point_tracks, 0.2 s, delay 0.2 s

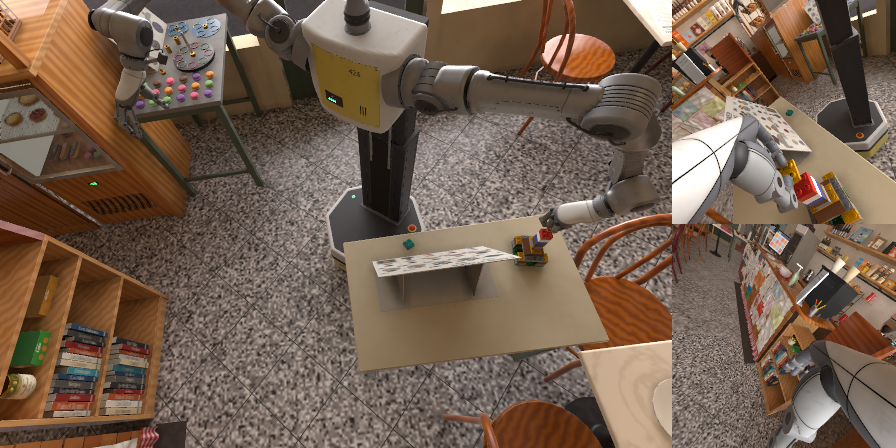R -543 -307 1031, 11 46 88, -57 75 -32, 104, tips 9 -10 133, 25 112 135, 6 113 135, -11 113 131. L 676 6 1087, 11 45 89, 99 -2 -11, 5, tips 17 -36 123, 18 -66 124, 7 -48 68, -11 -47 60. Base. Camera 1268, -11 -45 -88
0: (124.9, 86.3, 0.925)
1: (166.2, 105.4, 1.051)
2: (135.1, 133.0, 1.012)
3: (0.009, -0.010, 0.133)
4: (0.025, 0.112, 0.135)
5: (0.006, 0.113, 0.135)
6: (-0.011, 0.113, 0.131)
10: (571.3, 205.9, 0.981)
11: (556.6, 224.8, 1.086)
12: (548.1, 224.9, 1.089)
13: (0.017, -0.036, 0.123)
14: (0.018, -0.066, 0.124)
15: (0.007, -0.048, 0.068)
16: (-0.011, -0.047, 0.060)
base: (0.000, 0.000, 0.000)

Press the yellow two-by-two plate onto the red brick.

0: (125.1, 86.2, 0.925)
1: (166.3, 105.3, 1.051)
2: (135.2, 132.9, 1.011)
5: (0.007, 0.113, 0.135)
10: (570.1, 208.2, 0.991)
11: (555.2, 226.9, 1.096)
12: (548.4, 227.0, 1.098)
13: (0.018, -0.045, 0.120)
14: (0.020, -0.058, 0.120)
15: (0.007, -0.049, 0.067)
